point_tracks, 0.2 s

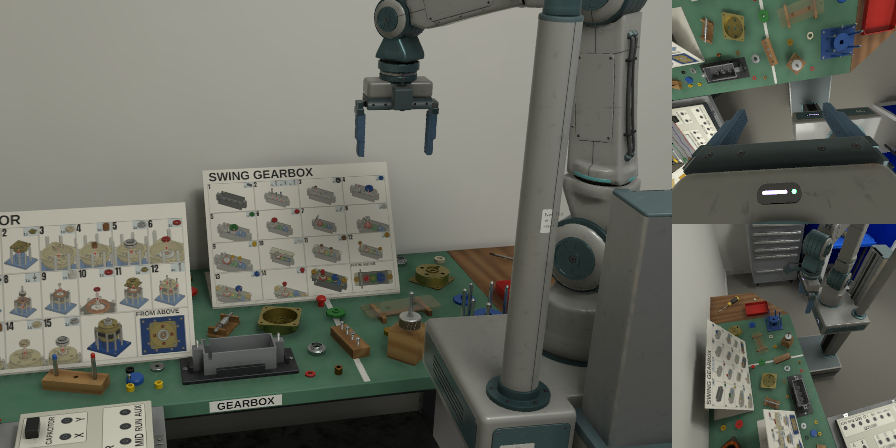R 102 -132 1500, -2 93 36, 99 -4 16, 110. Base. Camera 846, 2 -93 -36
0: (397.0, 78.4, 1.457)
1: (357.0, 147.9, 1.490)
2: (430.0, 146.0, 1.511)
base: (0.000, 0.000, 0.000)

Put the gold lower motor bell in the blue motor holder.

0: (382.1, 89.2, 1.481)
1: (343.0, 157.3, 1.514)
2: (415.2, 155.6, 1.534)
